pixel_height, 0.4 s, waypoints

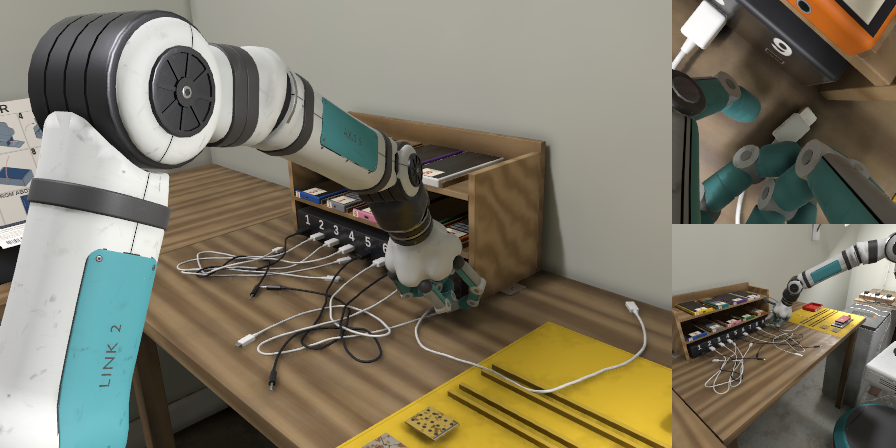R 125 442 856, 32 88 34, 44 19 -88, 39, tips 0 -38 140, -21 7 90, 18 24 142, 14 1 115, 9 -8 116. Base. Camera 459, -2 34 94, 100 7 0

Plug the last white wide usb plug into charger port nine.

R431298032500501489508t500498501i501499503m504505505r497485483l507514484 B500500500
